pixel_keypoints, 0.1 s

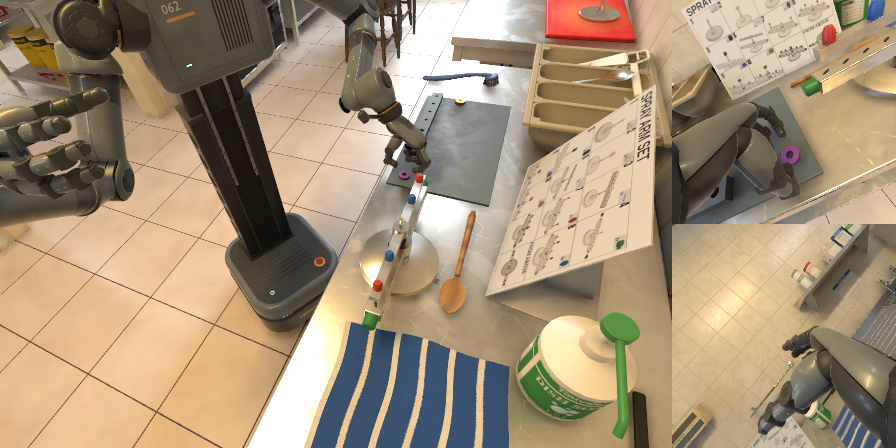R -251 -107 355, 93 -37 5, 28 58 -76, 96, tips 17 -13 122, 29 106 123, 6 107 125, -18 107 121. L 181 -143 935, -1 78 63, -93 -24 29, 24, tips 17 -18 108, 26 -74 109, 6 -44 75, -13 -40 67. Base. Camera 1529, -9 -64 -76

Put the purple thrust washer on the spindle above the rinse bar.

R136403500t500500500 L574359511561421509574426511t500500500i500500500m500500500r500500500 B500500500
